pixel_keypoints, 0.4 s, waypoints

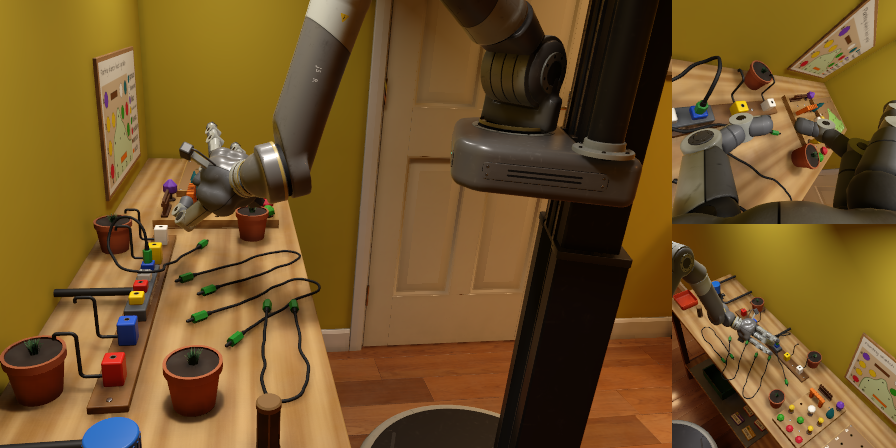R -267 -59 1005, -68 7 73, 36 -84 41, 26, tips 0 -26 158, 30 125 157, 0 23 160, -30 124 157. Camera 481, 6 -93 -35

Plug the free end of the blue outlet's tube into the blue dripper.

R376404522356453535359422528t500500500i500501500m500500500r500499501
